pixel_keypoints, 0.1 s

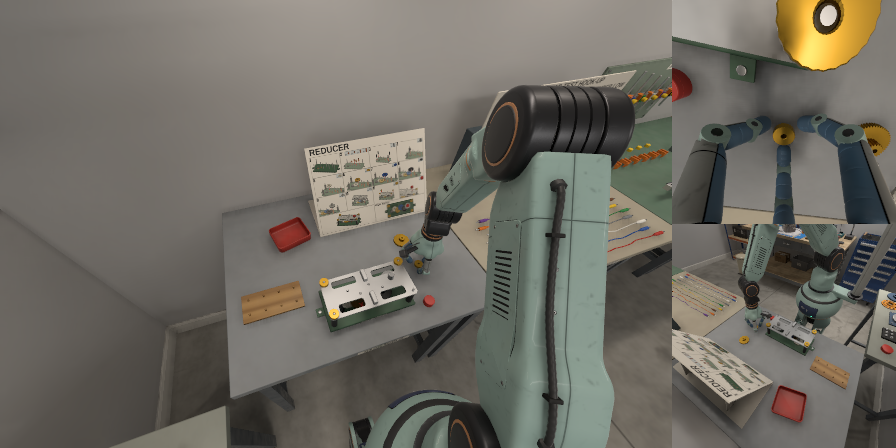R 262 125 818, 0 66 75, 1 -75 66, 36, tips 0 -25 146, 22 13 146, -23 13 146. Base. Camera 715, 0 -65 -76

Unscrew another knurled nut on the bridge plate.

R592520492583564496580546489t500499500i500500500m500500500 B500500500
